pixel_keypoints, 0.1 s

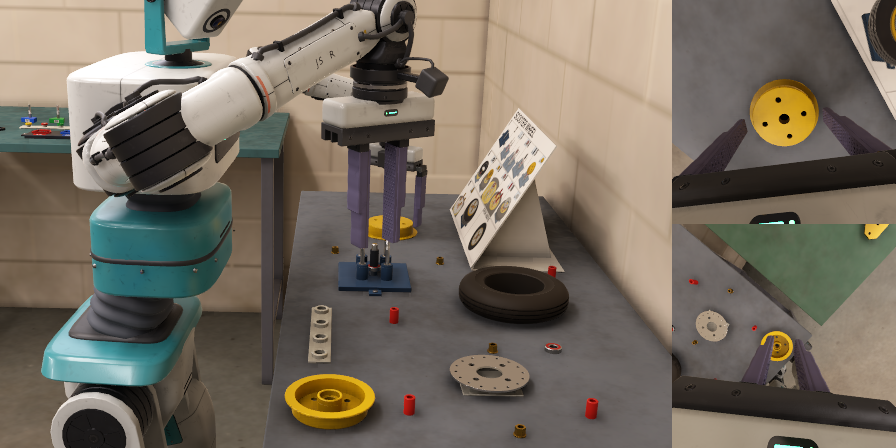R 48 12 1081, -2 95 30, -86 14 -50, 34. L 124 -19 2056, -3 95 30, 86 17 -48, 128. Base. Camera 1486, 2 -95 -30

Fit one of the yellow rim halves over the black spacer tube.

R541368500 L555421503 B500500500
